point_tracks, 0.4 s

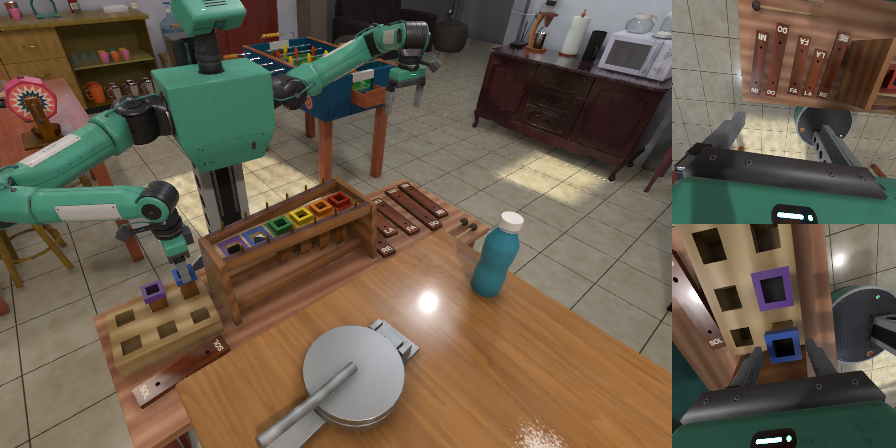R -391 114 918, -2 79 62, -55 -53 65, 63. L 216 -377 1165, -2 78 62, -83 33 -44, 110. Base. Camera 800, 2 -79 -62
0: (168.3, 231.4, 0.843)
1: (185.5, 278.0, 0.891)
2: (176.6, 258.2, 0.944)
10: (407.4, 66.9, 1.090)
11: (386.5, 109.9, 1.136)
12: (416.8, 102.4, 1.193)
base: (0.000, 0.000, 0.000)

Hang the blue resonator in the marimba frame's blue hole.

0: (170.5, 237.1, 0.855)
1: (186.0, 280.0, 0.909)
2: (179.8, 265.6, 0.949)
10: (407.4, 66.8, 1.090)
11: (386.5, 109.8, 1.136)
12: (416.8, 102.4, 1.193)
